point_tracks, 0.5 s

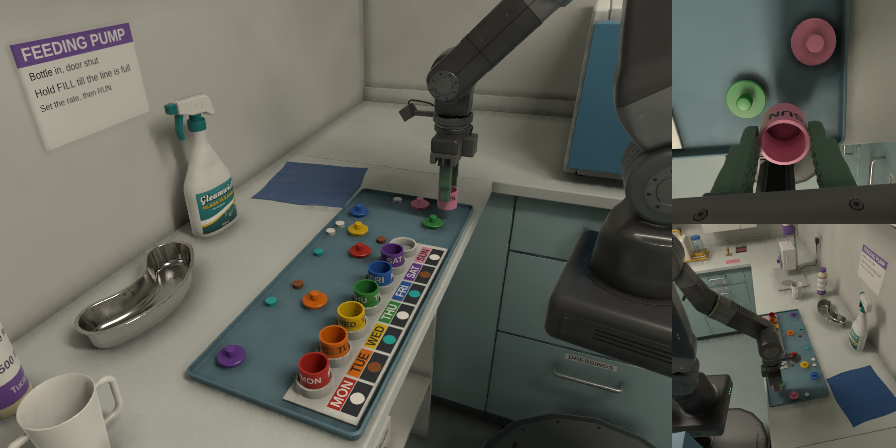R 216 -66 960, 5 87 49, 43 -46 78, 37. Camera 1371, -5 -87 -49
0: (451.0, 128.9, 0.901)
1: (443.0, 195.0, 0.937)
2: (450.7, 182.9, 0.982)

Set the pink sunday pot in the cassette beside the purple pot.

0: (414.9, 146.4, 0.820)
1: (407.9, 217.7, 0.858)
2: (417.6, 203.9, 0.900)
